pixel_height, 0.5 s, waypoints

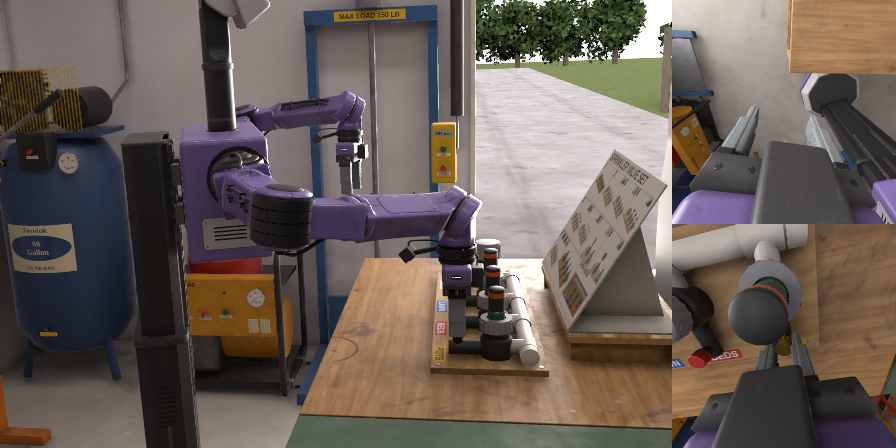R 197 495 1249, 1 100 0, -16 0 -99, 23. L 26 367 1958, 0 100 0, -32 0 -95, 69. Base. Camera 553, -1 23 97, 100 4 0

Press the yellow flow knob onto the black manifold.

R457327057500500500477 L351186186500500500500 B500500500
